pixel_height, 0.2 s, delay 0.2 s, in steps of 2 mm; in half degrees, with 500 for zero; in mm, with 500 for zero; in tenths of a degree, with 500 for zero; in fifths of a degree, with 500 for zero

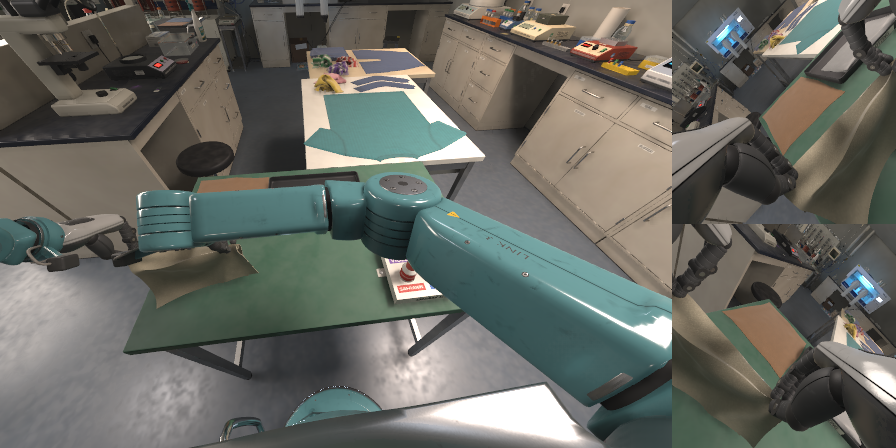R -237 402 276, 0 100 0, -23 0 97, 1, tips 16 40 123, 21 53 124, 4 60 124. L -426 401 254, 0 100 0, 1 0 -100, 0, tips 12 -43 122, 19 -49 125, 4 -56 124. Base. Head -8 50. Camera 1334, 0 77 64, 100 0 0

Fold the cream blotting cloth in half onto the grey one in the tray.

R224241472500500500499t502512496i499491496m500499500 L128250472500499500500t505488495i500511496m500502499 E499500
